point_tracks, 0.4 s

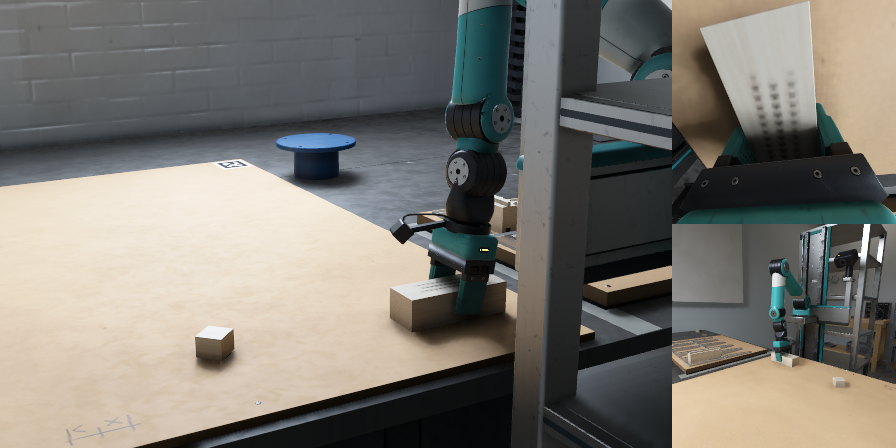R 173 108 1323, -14 97 20, -46 -24 86, 61. Camera 481, -1 -96 -28
0: (466.9, 217.5, 1.299)
1: (469.1, 305.9, 1.288)
2: (437.7, 288.6, 1.357)

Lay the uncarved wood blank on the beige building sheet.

0: (466.9, 218.9, 1.300)
1: (475.9, 311.0, 1.275)
2: (431.6, 286.6, 1.372)
